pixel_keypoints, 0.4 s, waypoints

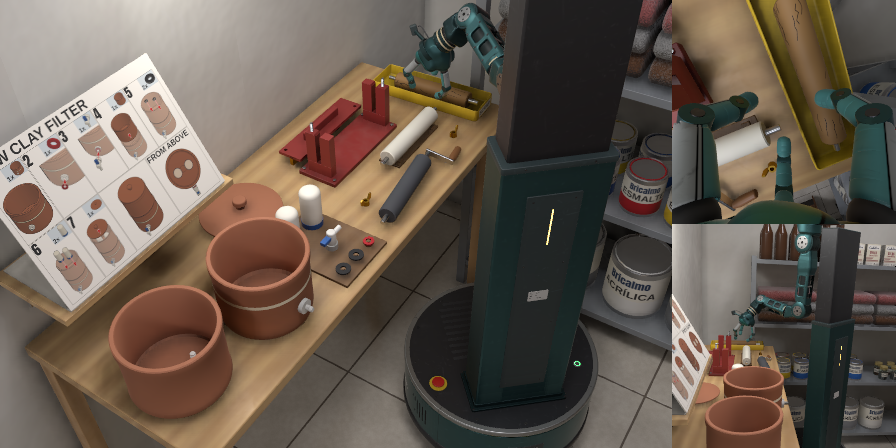R 243 -371 2066, -6 48 87, 99 -5 9, 69, tips 0 -40 153, 40 23 153, -36 21 153. Base. Camera 2021, -6 -73 -68

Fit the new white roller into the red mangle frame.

R593283446568343437595333448t500500500i495497500m501500500 B500500500
